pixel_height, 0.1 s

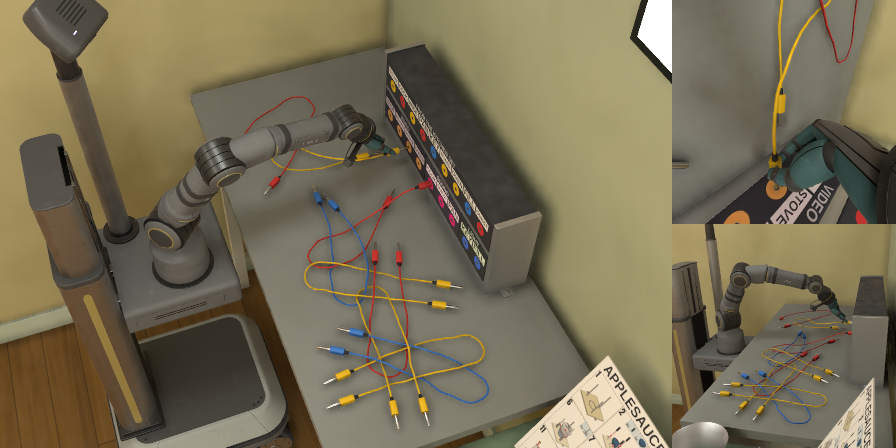R 100 1519 1492, 78 63 -2, -32 42 85, 3, tips 13 28 104, 13 49 105, 5 38 53. Base. Camera 1580, -2 77 64, 100 2 0

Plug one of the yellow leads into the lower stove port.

R392149061500500500497t501514495i502487495m500499501 B500500500
